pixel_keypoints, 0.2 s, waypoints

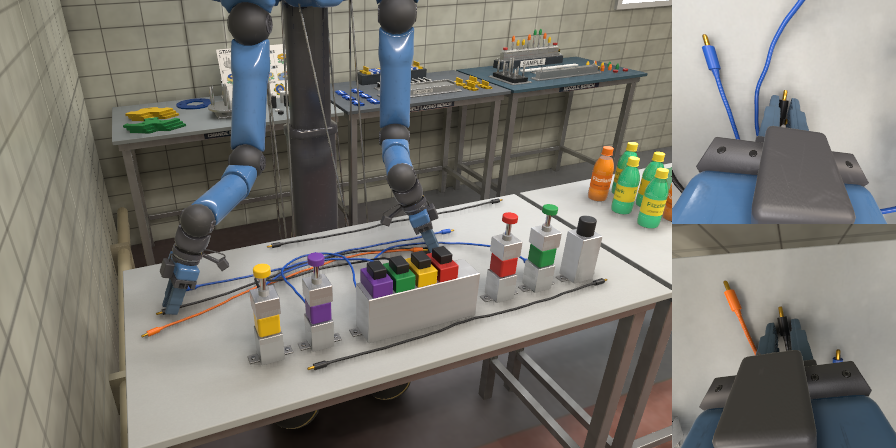R -390 193 1262, -35 90 26, -47 -41 79, 22. L 270 58 1484, 44 80 40, -6 47 -88, 15. Base. Camera 1629, -2 -88 -47

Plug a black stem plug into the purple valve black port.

L577477500594534500593525500 B500500500
